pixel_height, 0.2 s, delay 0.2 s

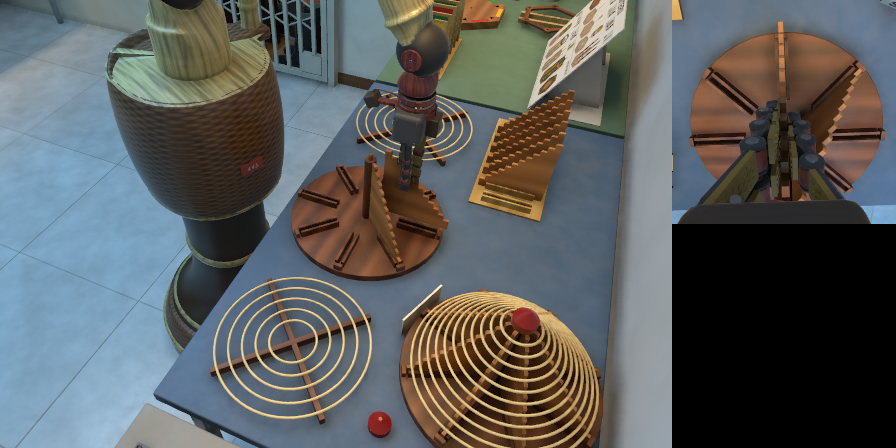R 137 676 747, 1 100 1, -40 1 -91, 5. Base. Camera 825, 0 73 68, 100 0 0

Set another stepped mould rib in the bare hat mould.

R398181137499499500495
